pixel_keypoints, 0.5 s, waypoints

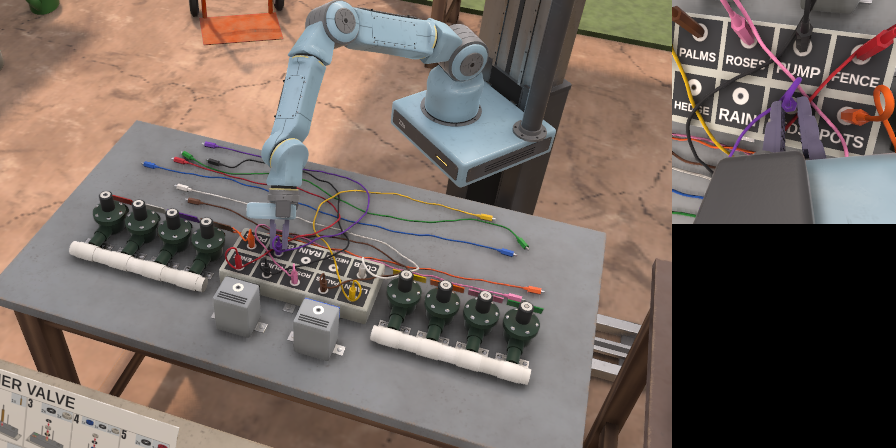R -117 42 1675, -4 100 5, -100 -3 -7, 13. Base. Camera 1268, 3 -72 -69

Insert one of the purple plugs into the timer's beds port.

R447445500456528500435527500 B500500500
